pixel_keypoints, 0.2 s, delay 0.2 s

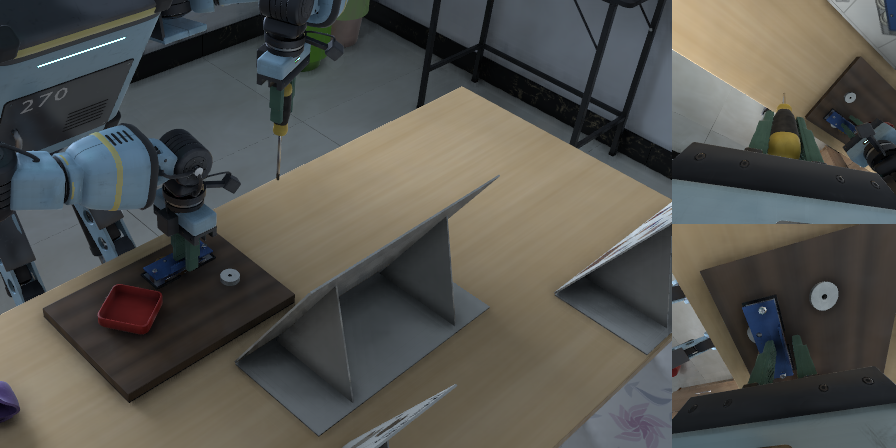R -257 58 1585, -9 78 62, 70 49 -52, 24. L -95 -198 1620, -8 78 62, -40 55 -74, 29. Base. Camera 1895, 8 -77 -63

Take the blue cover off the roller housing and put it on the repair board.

R349465501346544497354553505 L448238500443333507447325493 B500500500
